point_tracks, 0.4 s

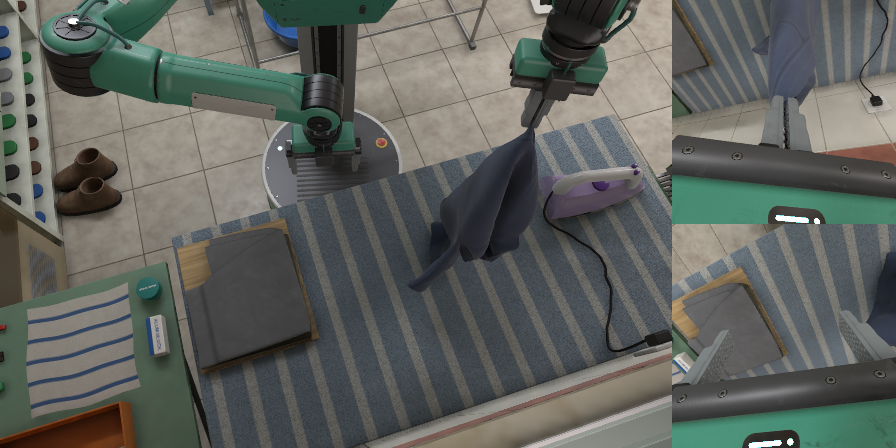R -23 -117 996, 1 38 93, 100 -6 2, 110. L 295 -160 750, -2 53 85, 99 14 -6, 3. Base. Camera 2037, -1 -38 -93
0: (321.7, 132.2, 0.885)
1: (291.2, 166.7, 0.995)
2: (355.9, 163.1, 0.997)
10: (562.8, 51.3, 0.648)
11: (538.1, 117.8, 0.749)
12: (522.8, 115.9, 0.751)
base: (0.000, 0.000, 0.000)

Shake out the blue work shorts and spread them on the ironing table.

0: (321.6, 132.1, 0.885)
1: (291.1, 166.6, 0.995)
2: (355.8, 163.1, 0.997)
10: (563.0, 50.6, 0.648)
11: (538.3, 117.4, 0.748)
12: (522.8, 115.5, 0.750)
